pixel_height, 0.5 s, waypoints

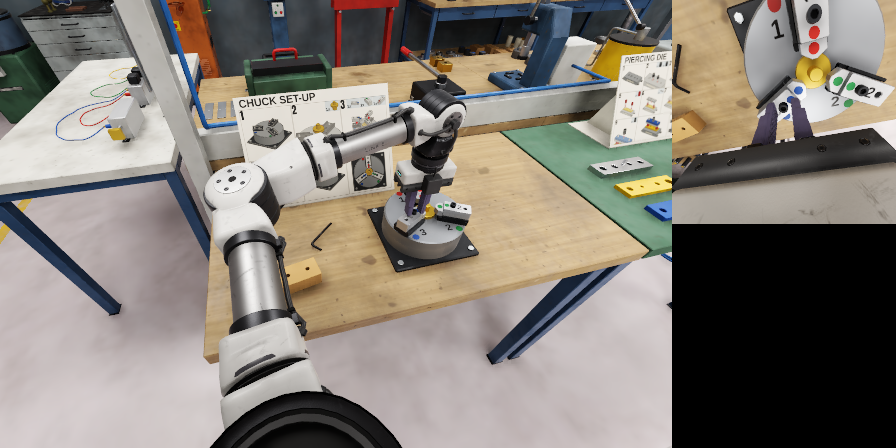R 181 457 492, 0 100 0, 97 0 23, 21. Base. Head -14 46. Camera 580, 0 72 70, 100 0 0

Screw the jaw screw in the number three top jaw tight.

R414207124500366499500 B500500500
